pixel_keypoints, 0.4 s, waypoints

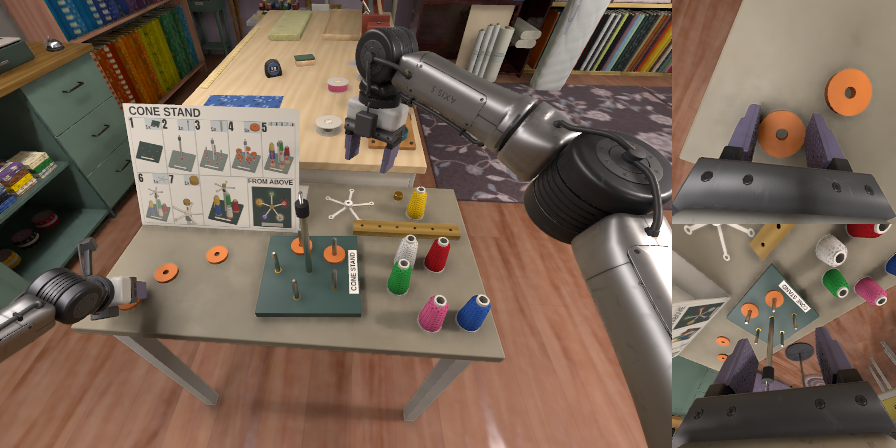R 64 -127 566, -8 76 64, 83 41 -38, 66. L -465 153 659, -10 20 97, 98 -14 13, 51. Base. Head -20 47. Camera 606, 0 -68 -73

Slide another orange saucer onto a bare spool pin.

L250598484304593486273601487 B500500500 E501500
